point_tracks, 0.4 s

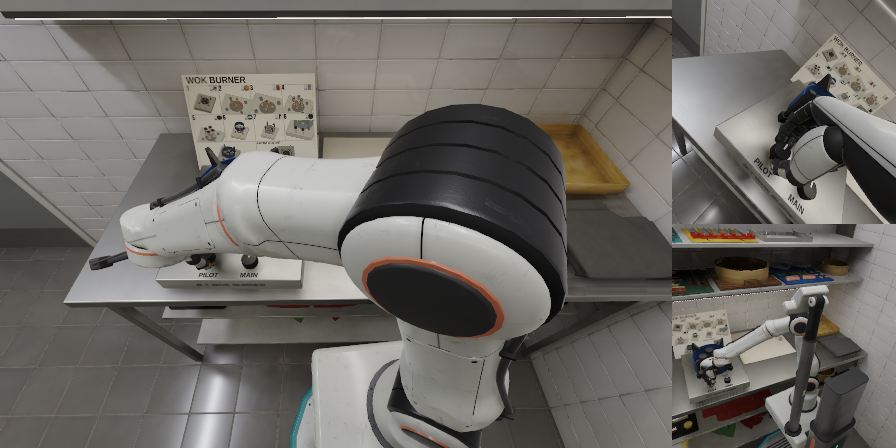R -315 73 701, -1 61 79, -29 -76 58, 30, tips 21 42 176, 34 92 178, 8 93 178, -14 61 80, -31 59 72. Base. Camera 711, 0 -61 -80
0: (183.6, 223.1, 0.606)
1: (204.2, 262.1, 0.687)
2: (203.6, 245.1, 0.716)
3: (0.021, 0.042, 0.176)
4: (0.034, 0.092, 0.178)
5: (0.008, 0.093, 0.178)
6: (-0.014, 0.061, 0.080)
7: (-0.031, 0.059, 0.072)
base: (0.000, 0.000, 0.000)

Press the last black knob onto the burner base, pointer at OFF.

0: (184.9, 224.8, 0.611)
1: (205.1, 260.8, 0.696)
2: (204.8, 248.9, 0.716)
3: (0.025, 0.074, 0.165)
4: (0.031, 0.075, 0.173)
5: (0.008, 0.076, 0.171)
6: (-0.014, 0.062, 0.079)
7: (-0.030, 0.059, 0.073)
